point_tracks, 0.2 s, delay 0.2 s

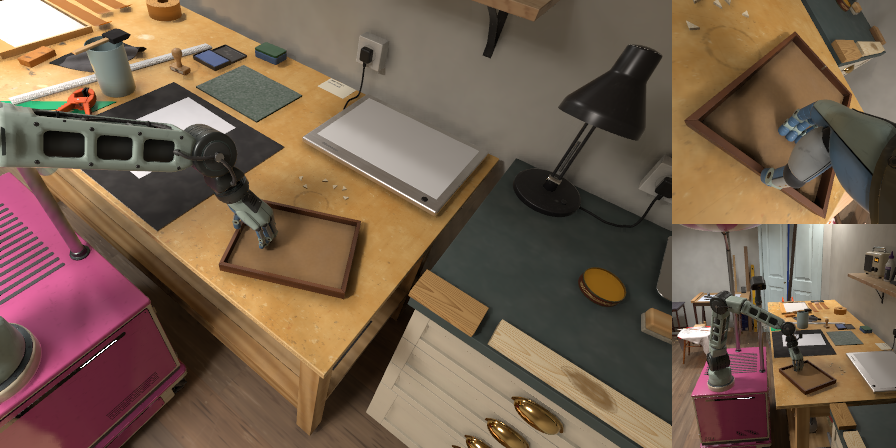R -178 12 850, -30 59 75, 93 36 10, 46, tips 12 9 104, 18 67 105, 3 68 105, -10 70 102, -23 71 92. Camera 1586, 9 -66 -75
0: (260.5, 192.1, 0.760)
1: (236.2, 223.2, 0.847)
2: (266.0, 234.3, 0.854)
3: (0.012, 0.009, 0.104)
4: (0.018, 0.067, 0.105)
5: (0.003, 0.068, 0.105)
6: (-0.010, 0.070, 0.102)
7: (-0.023, 0.071, 0.092)

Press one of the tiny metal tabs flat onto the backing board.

0: (263.3, 195.5, 0.764)
1: (241.2, 226.9, 0.850)
2: (262.6, 235.3, 0.856)
3: (0.013, 0.019, 0.104)
4: (0.017, 0.062, 0.105)
5: (0.003, 0.067, 0.105)
6: (-0.010, 0.064, 0.102)
7: (-0.023, 0.065, 0.092)
